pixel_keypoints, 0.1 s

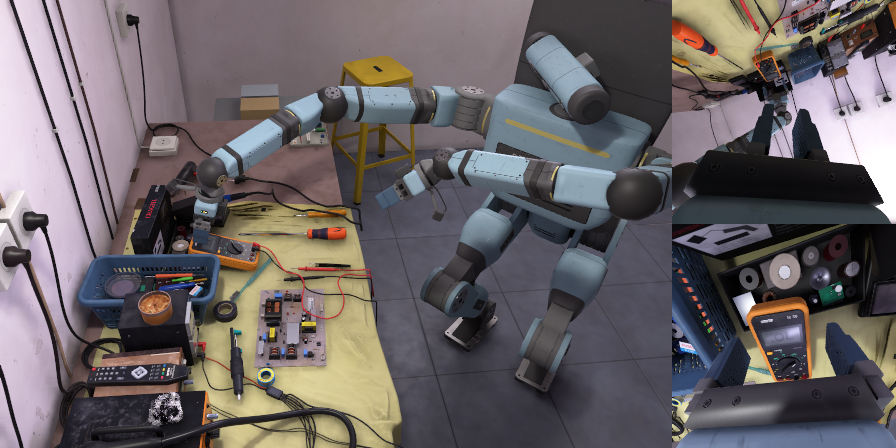R -348 6 1479, -25 76 60, 2 -62 79, 94. L 117 -58 1356, -84 48 25, -19 17 -97, 26. Camera 1065, 2 -77 -63

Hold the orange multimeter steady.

R372455501362529501371490501 L590428503545465503547461503
